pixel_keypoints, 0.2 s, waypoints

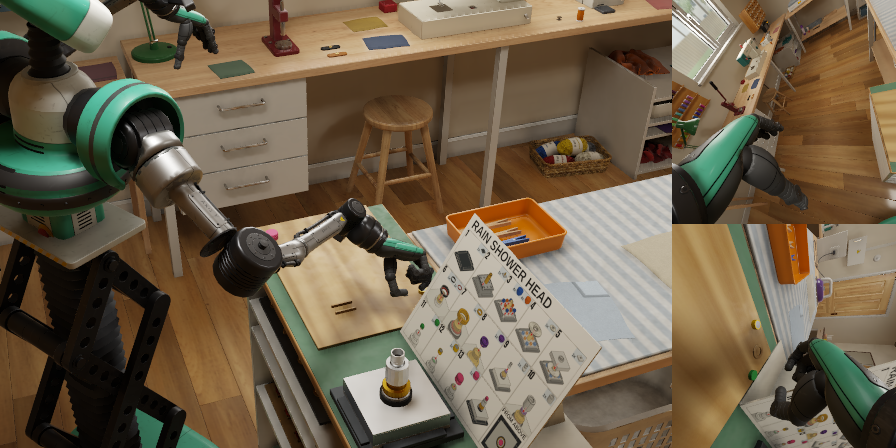R 166 148 1791, 29 96 -4, 88 -25 41, 15, tips 17 26 107, 17 68 108, 6 44 74, -10 40 66, -21 39 60. L -327 -391 2000, 0 83 56, -61 44 -66, 96, tips 15 12 123, 21 -106 124, 4 -106 125, -13 -107 122, -28 -104 102. Base. Camera 1189, 0 -83 -56

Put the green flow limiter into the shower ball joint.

R560544511570629512584622512t500500499i500500499m500500500r500500500l500500501 L355174500 B500500500
